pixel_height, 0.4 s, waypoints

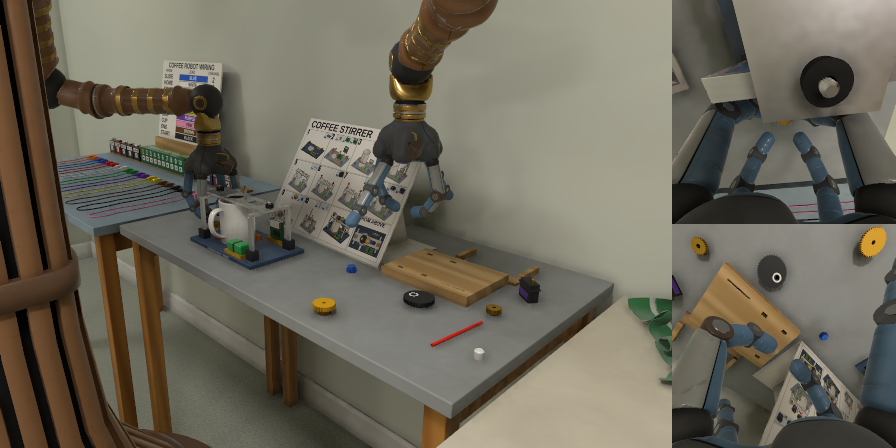R 135 307 1008, 0 100 0, -69 0 72, 29, tips 0 -25 163, 145 0 158, 0 24 162, -140 0 163. L -313 413 1350, 0 100 0, -16 0 -99, 44, tips 0 31 179, 32 0 179, 0 -32 179, -32 0 179. Base. Camera 452, 0 31 95, 100 -1 0

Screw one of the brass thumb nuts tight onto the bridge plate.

R404213145500501501501t500501499i502500499m500500500r494500494 L213220016499499500484t500492500i492500500m500508500r510500500 B501500500
